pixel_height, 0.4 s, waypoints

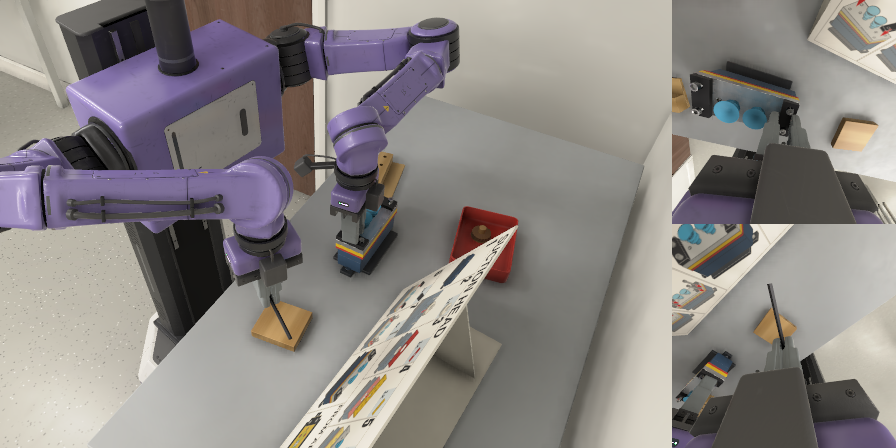R -92 664 495, -1 100 1, -89 0 -45, 4. L 40 713 671, 1 100 -1, -40 -1 -91, 17. Base. Camera 808, 1 72 69, 100 -1 0

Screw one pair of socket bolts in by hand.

R268290146500500500496 L330221098501500501499 B499500501
